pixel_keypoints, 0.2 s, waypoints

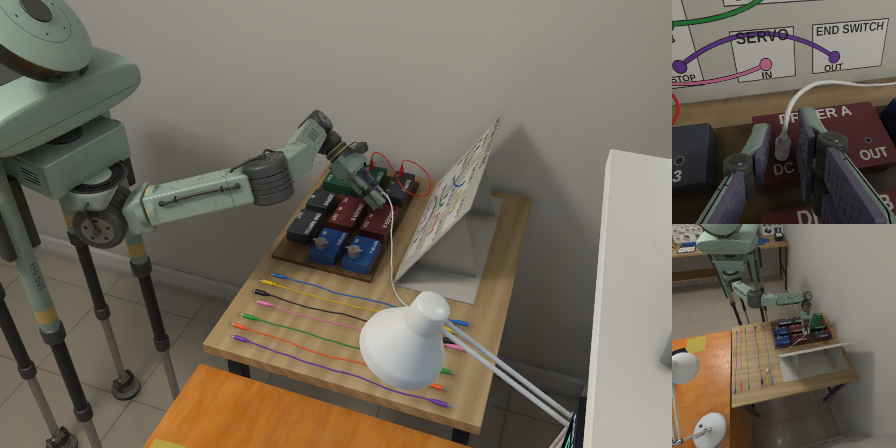R 112 -68 1687, 67 74 5, -52 51 -69, 21. Base. Camera 1059, 0 -79 -61

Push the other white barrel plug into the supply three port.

R505398498539444498532455498 B500500500
